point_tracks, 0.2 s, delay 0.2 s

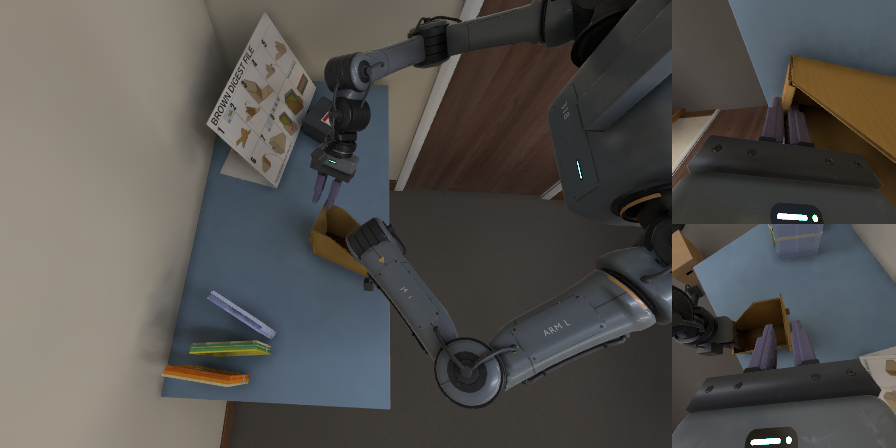R -29 -58 853, -27 81 51, -91 -39 13, 24. L 112 88 986, 11 22 97, -91 -38 18, 10. Base. Camera 1828, 2 -38 -93
0: (336.8, 152.3, 0.791)
1: (331.3, 202.0, 0.850)
2: (314.4, 194.9, 0.855)
10: (375.8, 248.7, 0.870)
11: (370.7, 252.9, 0.989)
12: (380.7, 257.2, 0.984)
base: (0.000, 0.000, 0.000)

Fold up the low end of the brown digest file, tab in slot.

0: (336.8, 152.3, 0.791)
1: (331.3, 202.1, 0.850)
2: (314.4, 195.0, 0.856)
10: (372.2, 247.2, 0.874)
11: (372.2, 253.7, 0.991)
12: (379.1, 256.5, 0.985)
